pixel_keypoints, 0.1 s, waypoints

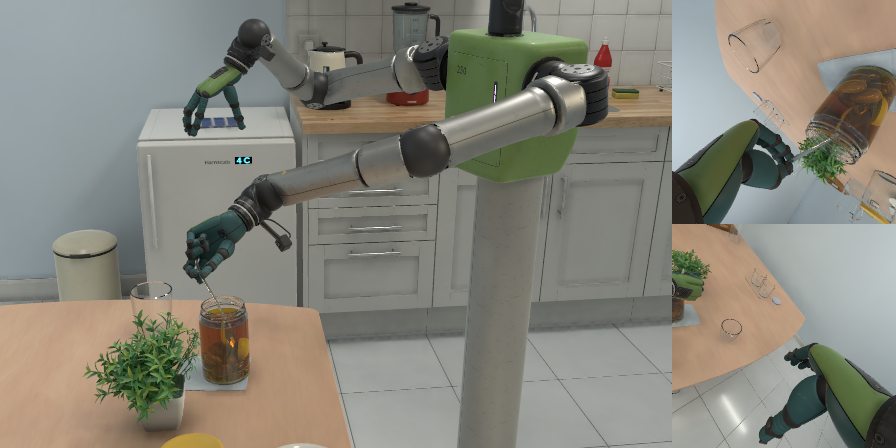R -265 -215 1752, -1 94 34, -85 17 -49, 96, tips 15 -12 123, 21 106 124, 4 106 125, -13 107 122, -28 104 102. L -241 89 1405, -13 51 -85, 86 -36 -35, 0, tips 15 -41 124, 23 -53 125, 6 -51 125, -10 -43 56, -22 -42 51. Camera 771, 1 -94 -34

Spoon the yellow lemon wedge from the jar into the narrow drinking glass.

R379275500 L382523501370573501361578501t502464479i496520490m498517490r500500500l500500500
